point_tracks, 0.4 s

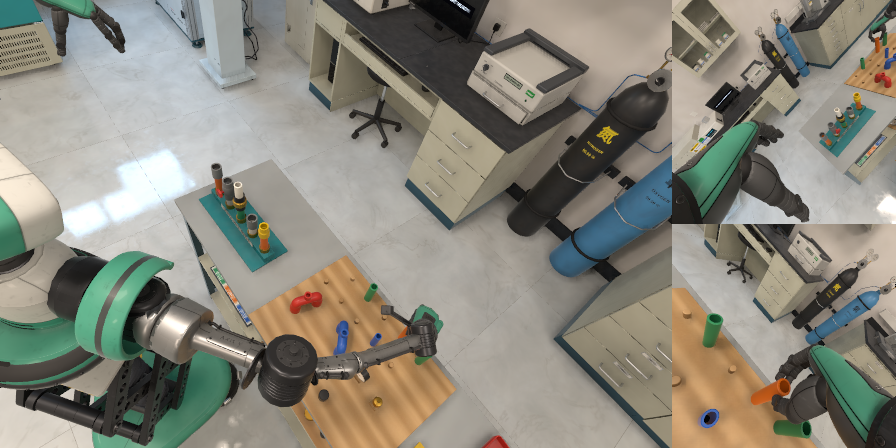R 216 293 1052, -14 56 82, 57 -63 53, 18, tips 15 30 124, 24 63 126, 7 62 125, -10 40 61, -21 39 56. L -550 -394 836, -15 56 82, -91 24 -33, 96, tips 15 12 123, 21 -106 124, 4 -106 125, -13 -107 122, -28 -104 102. Base. Camera 1111, 15 -56 -82
0: (425.8, 310.9, 0.955)
1: (408.1, 331.6, 1.042)
2: (414.2, 321.3, 1.062)
3: (0.015, 0.030, 0.124)
4: (0.024, 0.063, 0.126)
5: (0.007, 0.062, 0.125)
6: (-0.010, 0.040, 0.061)
7: (-0.021, 0.039, 0.056)
10: (66.9, -9.4, 0.738)
11: (60.6, 49.8, 0.817)
12: (119.0, 45.4, 0.855)
13: (0.015, 0.012, 0.123)
14: (0.021, -0.106, 0.124)
15: (0.004, -0.106, 0.125)
16: (-0.013, -0.107, 0.122)
17: (-0.028, -0.104, 0.102)
base: (0.000, 0.000, 0.000)

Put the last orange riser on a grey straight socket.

0: (432.4, 293.6, 0.902)
1: (414.6, 314.9, 0.994)
2: (418.3, 308.5, 1.006)
3: (0.016, 0.040, 0.122)
4: (0.023, 0.057, 0.124)
5: (0.006, 0.058, 0.123)
6: (-0.010, 0.041, 0.057)
7: (-0.021, 0.039, 0.053)
10: (66.7, -9.4, 0.738)
11: (60.5, 49.8, 0.817)
12: (118.8, 45.4, 0.855)
